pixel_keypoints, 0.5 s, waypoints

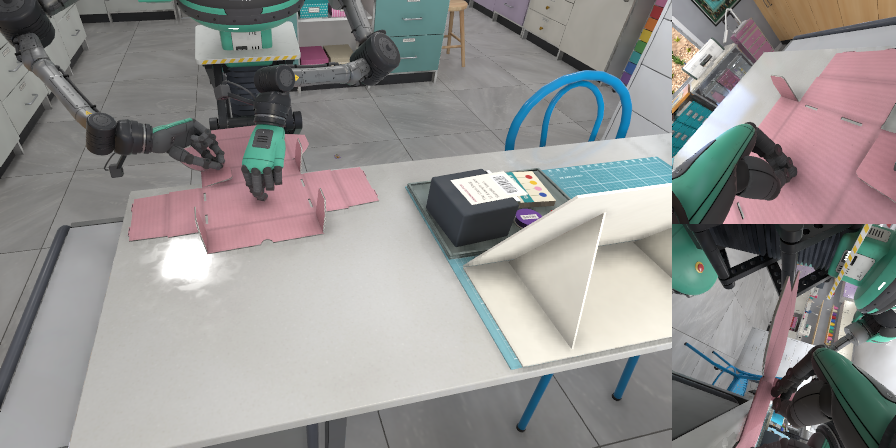R -256 -133 917, 86 50 12, 28 -65 71, 0, tips 15 37 124, 23 49 125, 7 51 125, -9 40 66, -21 39 59. L -153 -61 861, -2 76 65, 17 -64 75, 0, tips 14 -46 122, 22 -44 123, 6 -47 123, -10 -43 56, -22 -42 51. Base. Camera 1284, 2 -76 -65

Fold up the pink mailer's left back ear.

R328341507375390503381380508t501506499i499500500m500498499r500500497l501500497 L418384510426456509423465509t508464476i495516491m498518488r500500500l501501501 B500500500
